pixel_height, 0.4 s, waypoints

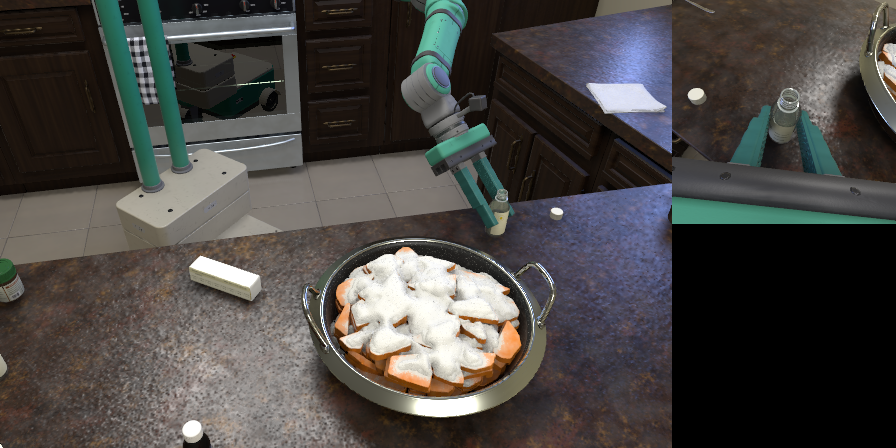R 296 687 848, 48 64 -60, -78 0 -62, 35. Camera 733, 0 64 77, 100 1 0

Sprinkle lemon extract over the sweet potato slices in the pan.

R505177148522535471490
